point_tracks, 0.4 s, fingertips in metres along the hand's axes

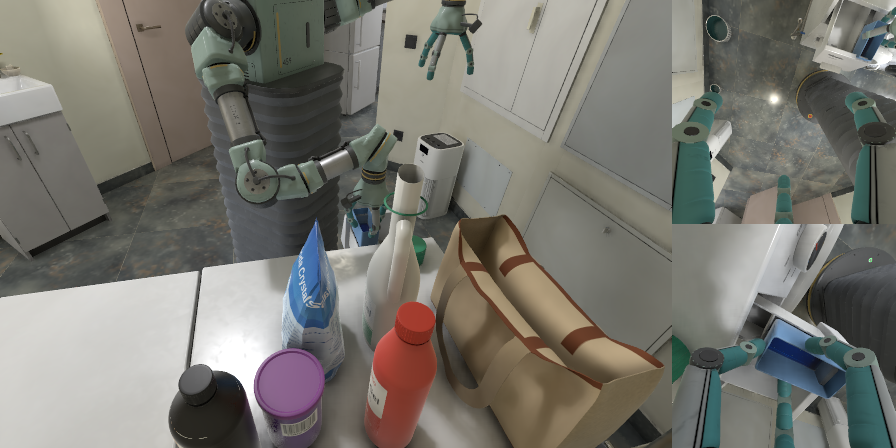R 88 5 927, -2 78 62, -21 -61 76, 52, tips 0 -32 146, 30 18 146, -31 18 146. L 293 -434 954, -2 79 61, -54 51 -68, 142, tips 0 82 147, 71 -41 147, -71 -41 147. Camera 1432, 2 -79 -61
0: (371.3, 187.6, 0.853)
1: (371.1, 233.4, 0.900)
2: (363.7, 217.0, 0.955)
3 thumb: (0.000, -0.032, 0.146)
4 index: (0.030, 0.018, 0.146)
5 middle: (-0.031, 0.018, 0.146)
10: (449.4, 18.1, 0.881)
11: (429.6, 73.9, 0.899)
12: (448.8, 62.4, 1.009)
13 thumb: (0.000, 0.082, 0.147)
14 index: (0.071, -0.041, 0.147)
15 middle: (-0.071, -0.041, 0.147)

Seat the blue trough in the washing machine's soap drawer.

0: (371.0, 191.9, 0.860)
1: (370.0, 235.4, 0.912)
2: (364.2, 222.3, 0.956)
3 thumb: (0.000, -0.025, 0.144)
4 index: (0.015, 0.013, 0.142)
5 middle: (-0.015, 0.012, 0.141)
10: (449.3, 18.1, 0.881)
11: (429.6, 73.9, 0.899)
12: (448.7, 62.4, 1.009)
